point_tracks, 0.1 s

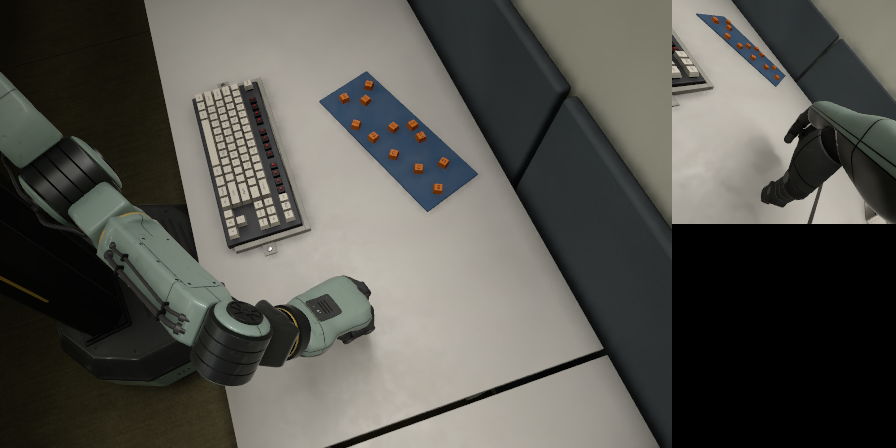R 1 156 752, 11 50 86, 79 -57 22, 54, tips 20 2 149, 20 97 145, 8 53 90, -13 49 80. Camera 1620, -5 -44 -90
0: (325.9, 296.3, 0.648)
1: (316.4, 339.9, 0.744)
2: (354.5, 310.5, 0.760)
3: (0.020, 0.002, 0.149)
4: (0.020, 0.097, 0.145)
5: (0.008, 0.053, 0.090)
6: (-0.013, 0.049, 0.080)

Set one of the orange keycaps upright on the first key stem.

0: (336.6, 271.9, 0.669)
1: (331.9, 318.2, 0.763)
2: (362.0, 291.1, 0.779)
3: (0.020, 0.009, 0.148)
4: (0.022, 0.088, 0.130)
